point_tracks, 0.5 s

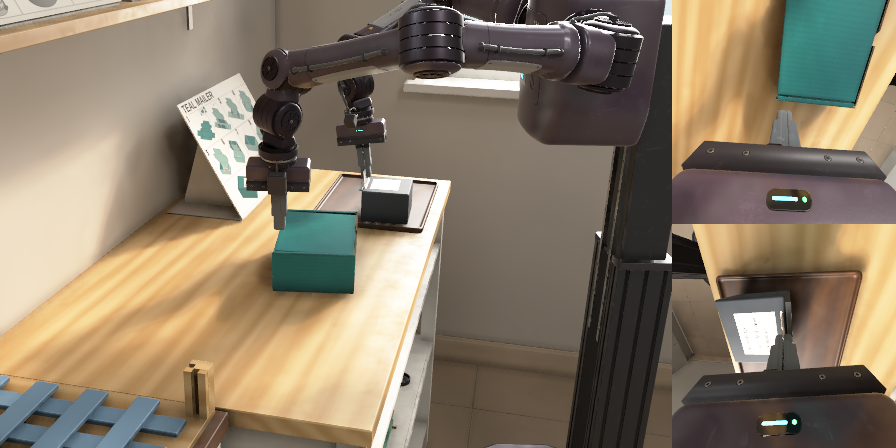R 71 -123 1890, 13 93 34, -98 6 20, 0. L -103 -4 1465, -2 87 48, 100 3 -1, 0. Base. Camera 1534, 2 -93 -36
0: (359.2, 121.3, 1.850)
1: (369.3, 170.6, 1.888)
2: (360.9, 171.2, 1.892)
10: (277.5, 161.1, 1.407)
11: (284.1, 221.0, 1.465)
12: (273.2, 220.7, 1.465)
base: (0.000, 0.000, 0.000)

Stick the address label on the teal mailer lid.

0: (366.3, 93.6, 1.799)
1: (368.0, 145.1, 1.845)
2: (359.2, 145.0, 1.843)
10: (277.6, 161.1, 1.407)
11: (284.3, 221.0, 1.465)
12: (273.2, 220.7, 1.465)
